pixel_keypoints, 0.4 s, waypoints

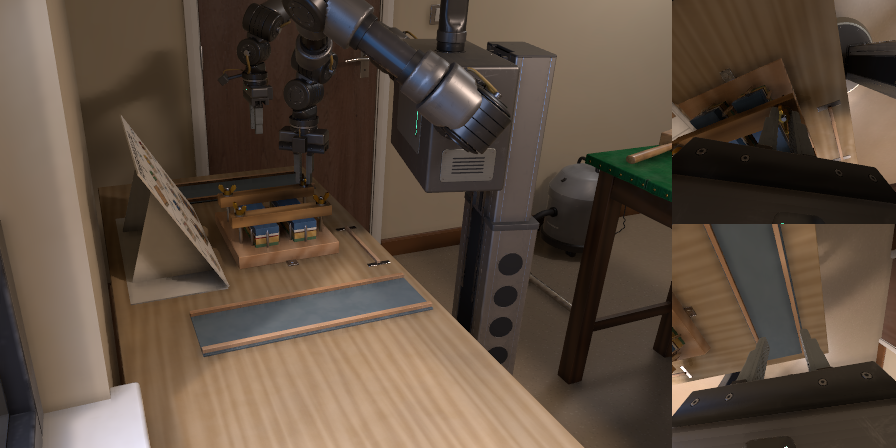R -222 -271 1762, -2 91 41, -34 -40 85, 44. L -78 -112 1531, -2 91 42, 97 12 -20, 15. Base. Camera 661, 2 -91 -42

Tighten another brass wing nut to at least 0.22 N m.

R419290500 L467358500480432498454428503 B500500500
